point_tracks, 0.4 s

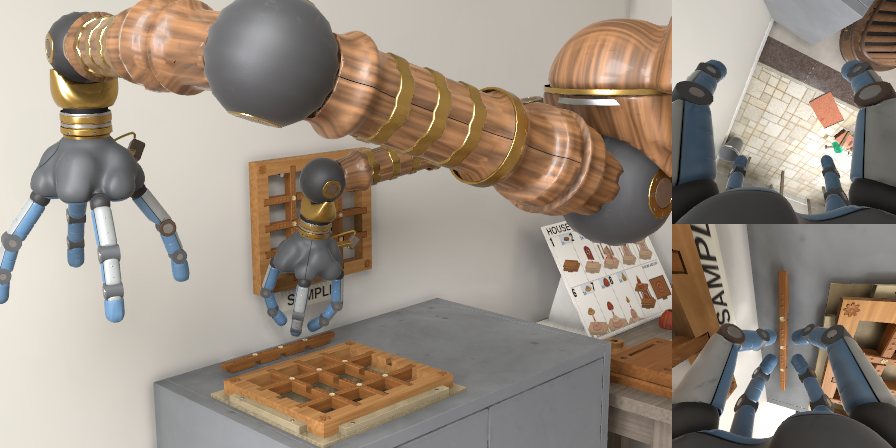R -72 179 1777, -17 90 39, -6 39 -92, 38, tips 0 -29 179, 28 0 178, 0 29 179, -28 0 179. L -299 68 1169, -2 97 26, 90 -9 43, 195, tips 0 110 179, 110 0 179, 0 -110 179, -110 0 179. Base. Camera 600, -2 -98 -20
0: (307.1, 261.8, 1.730)
1: (298.3, 311.3, 1.804)
2: (295.3, 326.3, 1.750)
3: (0.000, -0.029, 0.179)
4: (0.028, 0.000, 0.178)
5: (0.000, 0.029, 0.179)
6: (-0.028, 0.000, 0.179)
10: (88.1, 183.5, 1.138)
11: (177.4, 268.5, 1.215)
12: (0.9, 289.5, 1.123)
13: (0.000, 0.110, 0.179)
14: (0.110, 0.000, 0.179)
15: (0.000, -0.110, 0.179)
16: (-0.110, 0.000, 0.179)
base: (0.000, 0.000, 0.000)

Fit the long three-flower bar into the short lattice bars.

0: (306.6, 264.8, 1.732)
1: (297.6, 313.8, 1.807)
2: (294.7, 328.8, 1.754)
4: (0.028, 0.000, 0.179)
5: (0.001, 0.029, 0.179)
10: (88.3, 183.5, 1.138)
11: (177.4, 268.6, 1.215)
12: (1.0, 289.4, 1.123)
